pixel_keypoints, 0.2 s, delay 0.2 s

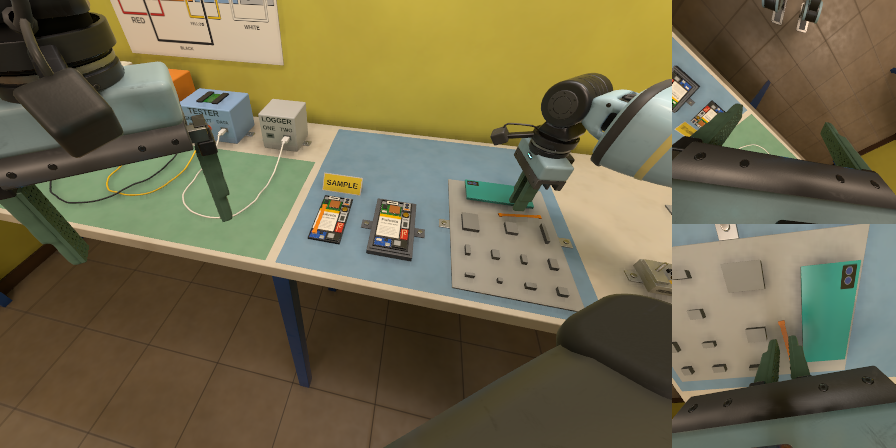R 373 -46 622, 0 71 71, 10 -71 70, 14. L -162 1 268, 0 71 71, -91 30 -30, 110. Base. Camera 453, 0 -71 -71

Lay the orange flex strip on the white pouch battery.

R716398518690480516684464515 L233291502 B500500500
